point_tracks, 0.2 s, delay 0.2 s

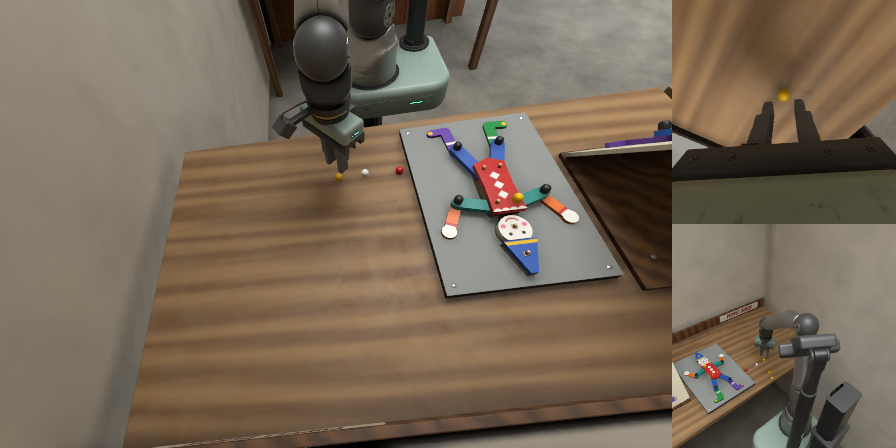R 1 -123 608, 9 50 86, -69 -59 42, 24. Camera 517, -9 -50 -86
0: (329.1, 111.1, 0.505)
1: (343.5, 166.3, 0.599)
2: (328.0, 155.1, 0.618)

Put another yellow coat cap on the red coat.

0: (330.8, 121.5, 0.524)
1: (345.8, 174.5, 0.616)
2: (328.0, 161.3, 0.638)
